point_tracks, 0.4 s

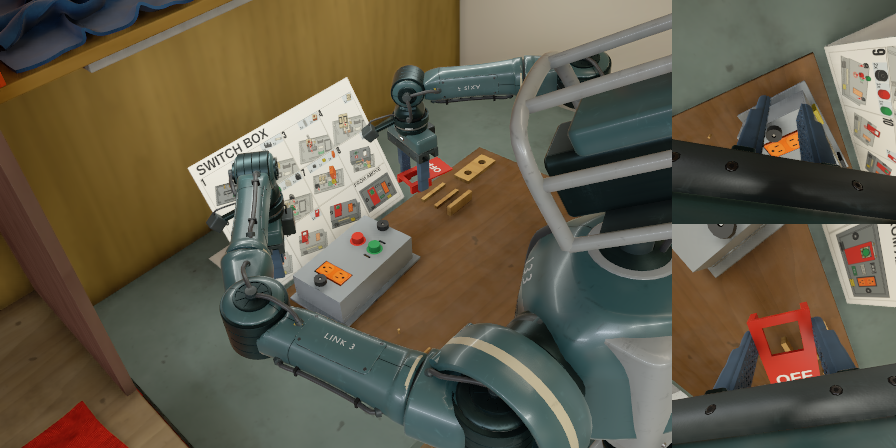R 160 -96 1354, 13 76 64, -48 -52 71, 53. L -105 73 1198, 12 76 64, -10 -63 77, 29. Base. Camera 957, -12 -76 -64
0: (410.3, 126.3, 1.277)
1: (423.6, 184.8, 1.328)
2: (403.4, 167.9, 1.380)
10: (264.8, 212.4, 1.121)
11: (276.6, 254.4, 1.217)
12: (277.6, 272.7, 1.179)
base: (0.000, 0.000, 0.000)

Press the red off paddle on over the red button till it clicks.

0: (399.4, 134.7, 1.248)
1: (416.9, 189.2, 1.310)
2: (388.9, 181.5, 1.340)
